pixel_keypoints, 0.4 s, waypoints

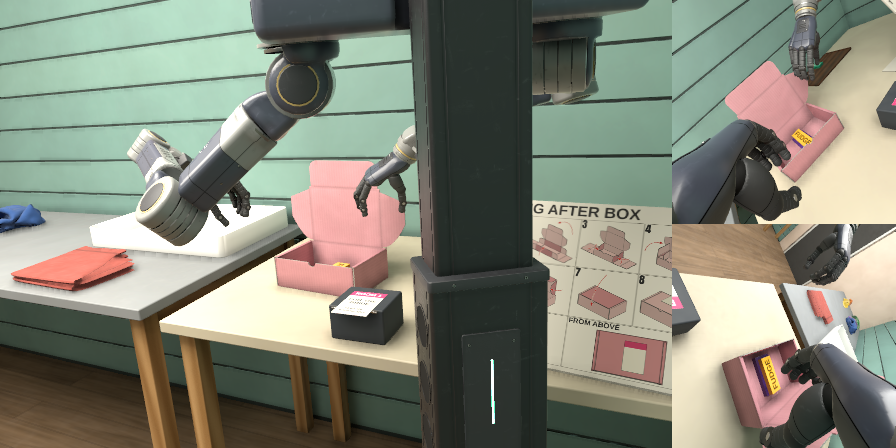R 111 -36 1376, 9 84 53, -100 7 5, 72, tips 15 3 125, 21 90 126, 4 90 125, -12 90 122, -28 91 108. L -230 -18 1325, 31 89 33, -76 44 -48, 35, tips 15 -22 124, 21 -72 125, 4 -72 125, -12 -72 121, -27 -74 109. Base. Camera 532, -8 -96 -25

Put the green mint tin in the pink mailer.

R609400506625465509590470503t500500500i500500500m500500500r500500500l500502500 L378414500387496499409478501t500500500i500500500m500500500r500500500l500500500 B500500500
